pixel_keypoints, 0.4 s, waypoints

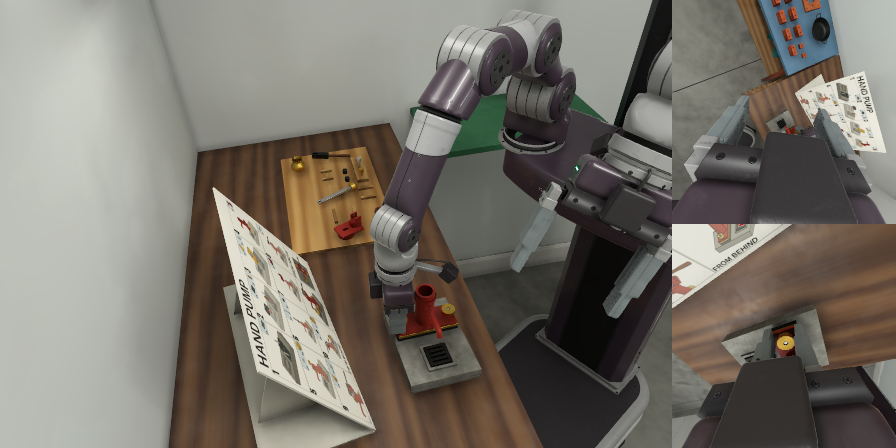R 111 175 932, 8 75 65, -3 -65 76, 29. L 243 58 532, -35 86 38, -89 -44 16, 94. Base. Camera 815, -8 -75 -66

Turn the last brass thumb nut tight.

R560577493572653501549635487 L793430500 B500500500
